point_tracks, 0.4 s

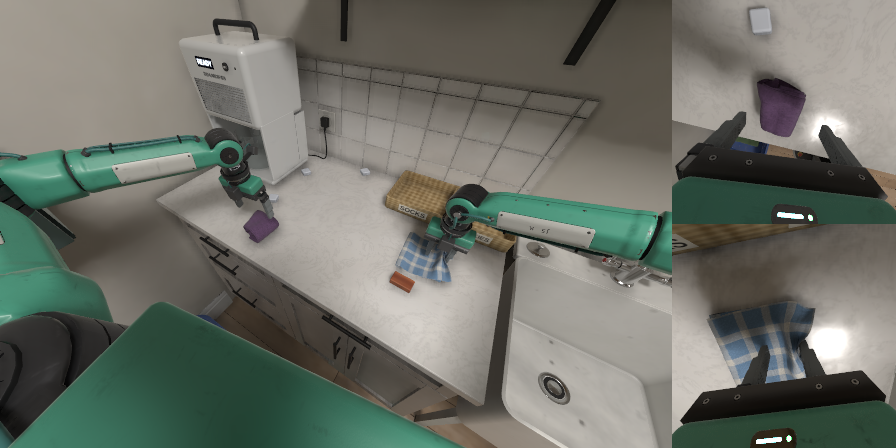R 298 90 671, 2 65 76, 86 38 -34, 43. L -248 -48 694, 6 62 78, 90 30 -31, 108. Base. Head 22 46. Camera 576, 0 -69 -72
0: (451.7, 227.7, 0.580)
1: (425.9, 249.2, 0.682)
2: (447.7, 258.3, 0.661)
10: (238.0, 176.5, 0.599)
11: (270.6, 213.4, 0.674)
12: (237.2, 201.4, 0.713)
base: (0.000, 0.000, 0.000)
head: (0.384, 0.803)

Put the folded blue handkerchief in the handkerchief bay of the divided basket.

0: (453.8, 227.3, 0.581)
1: (423.3, 247.4, 0.686)
2: (453.0, 260.0, 0.657)
10: (237.7, 176.6, 0.599)
11: (270.4, 213.5, 0.674)
12: (237.0, 201.5, 0.713)
head: (0.382, 0.803)
